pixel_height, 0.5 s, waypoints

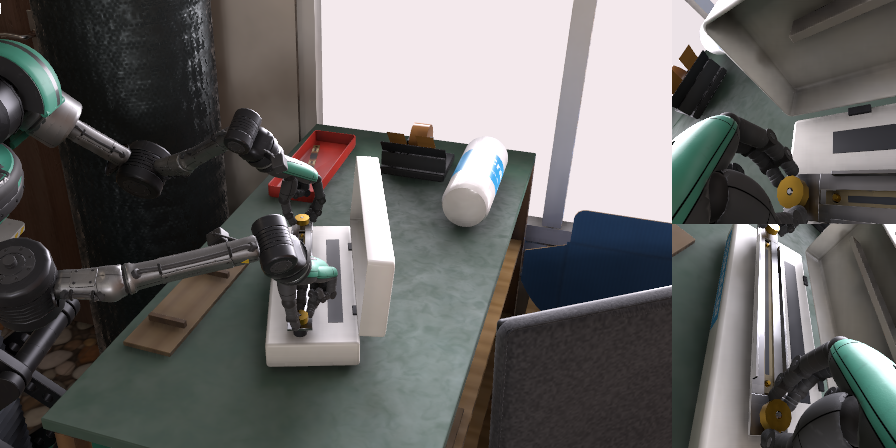R -61 760 1019, 0 100 0, 38 0 92, 22, tips 15 27 125, 24 64 126, 7 64 126, -10 40 66, -22 39 59. L -70 760 1330, 0 100 -1, -86 0 -52, 24, tips 15 -26 124, 24 -65 125, 6 -64 125, -10 -40 66, -22 -39 60. Base. Camera 847, 0 50 86, 100 1 0

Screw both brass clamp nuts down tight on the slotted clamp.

R299313087499522500482t502517495i499492498m499494498r500500497l501501498 L301215087500521501482t501487497i499506498m500507497r500500497l501500497 B500500500
